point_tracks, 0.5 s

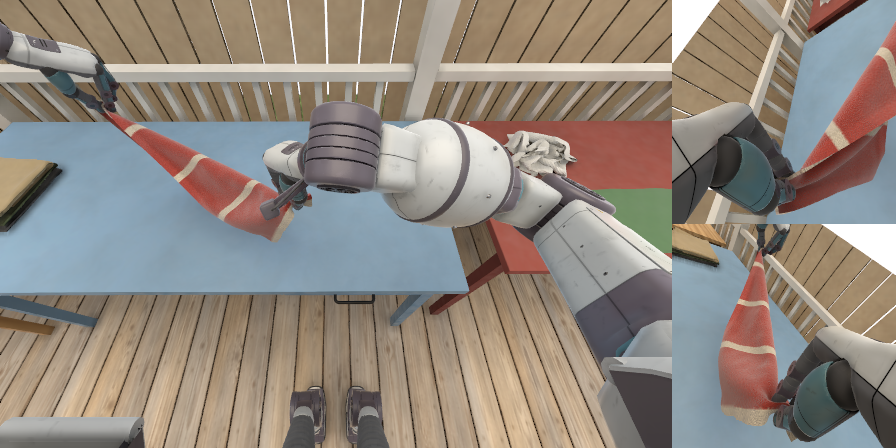R -88 -52 513, -5 47 88, -57 -74 35, 0, tips 19 45 153, 30 64 155, 5 65 155. L -567 -295 620, -16 34 93, -79 52 -33, 0, tips 20 -47 153, 30 -62 155, 6 -61 154. Base. Head 0 58. Camera 1504, 0 -53 -85
0: (284.2, 155.8, 0.407)
1: (294.0, 200.7, 0.510)
2: (289.0, 193.8, 0.517)
3: (0.019, 0.045, 0.153)
4: (0.030, 0.064, 0.155)
5: (0.005, 0.065, 0.155)
10: (63.3, 56.6, 0.508)
11: (99.8, 104.5, 0.616)
12: (108.7, 101.5, 0.623)
13: (0.020, -0.047, 0.153)
14: (0.030, -0.062, 0.155)
15: (0.006, -0.061, 0.154)
base: (0.000, 0.000, 0.000)
head: (0.001, 1.012)

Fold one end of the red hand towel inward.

0: (284.2, 155.8, 0.407)
1: (294.0, 200.7, 0.509)
2: (289.0, 193.8, 0.516)
3: (0.026, 0.082, 0.136)
4: (0.028, 0.040, 0.143)
5: (0.007, 0.051, 0.148)
10: (63.2, 56.5, 0.508)
11: (99.7, 104.5, 0.616)
12: (108.6, 101.5, 0.623)
13: (0.026, -0.083, 0.136)
14: (0.028, -0.036, 0.142)
15: (0.007, -0.050, 0.148)
head: (0.002, 1.012)
